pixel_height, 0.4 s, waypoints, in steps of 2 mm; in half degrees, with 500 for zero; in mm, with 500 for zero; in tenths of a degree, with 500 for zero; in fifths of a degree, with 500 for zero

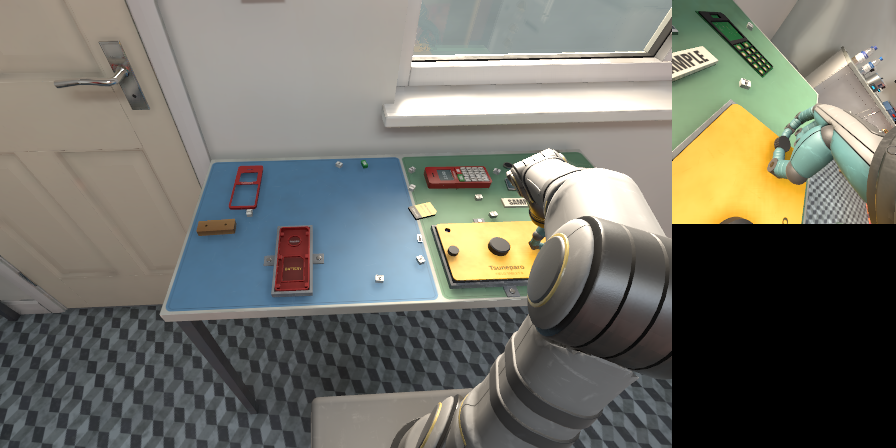R 408 505 386, -2 100 0, 100 2 -7, 7, tips 14 25 90, 16 52 91, 6 38 53. Base. Head -3 48. Camera 1326, 0 74 67, 100 0 0

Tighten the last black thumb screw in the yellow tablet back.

R545249411498620499493t501509497i501491496m500500500 B500500500 E499500
